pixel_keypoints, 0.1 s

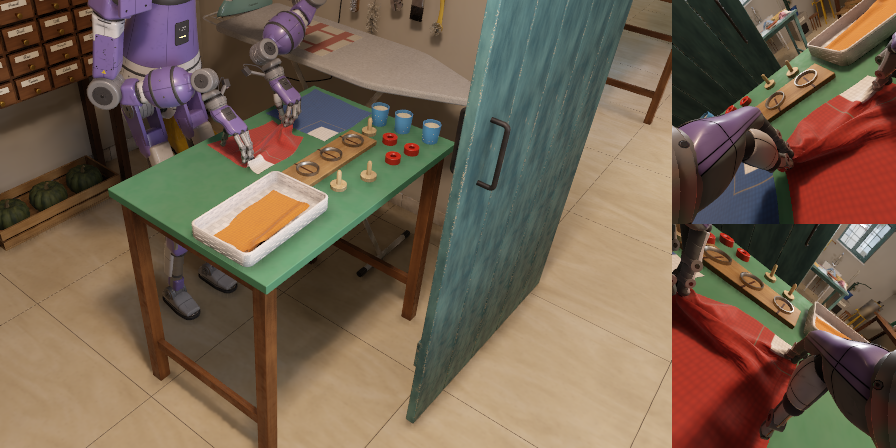R -298 -223 1940, -6 79 62, 79 42 -45, 96, tips 15 -11 123, 21 104 125, 4 105 125, -13 105 121. L -160 -324 2043, -6 79 61, -79 -42 46, 0, tips 15 -41 126, 22 -53 127, 8 -51 126, -13 -47 122. Base. Camera 1853, 5 -79 -61

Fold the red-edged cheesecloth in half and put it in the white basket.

R399335499389380497412398501t500513501i500488501m500489500r500489500 L449294500t505455474i496528486m497514492r500500500 B500500500
